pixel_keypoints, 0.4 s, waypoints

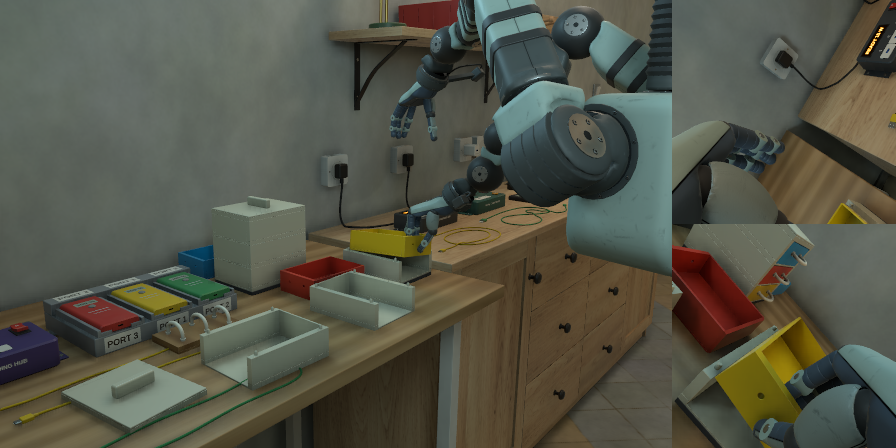R 163 44 1237, -21 95 22, -81 -29 51, 3, tips 13 29 104, 17 45 106, 3 44 105, -11 42 103. L 171 -187 1282, 0 97 22, 56 18 -81, 81, tips 13 10 103, 18 -89 104, 3 -89 105, -11 -90 102. Base. Camera 399, 0 -97 -23

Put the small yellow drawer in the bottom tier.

R589458494581543502575540500t500512496i500491497m500498499r501496498 L581278500 B500500500
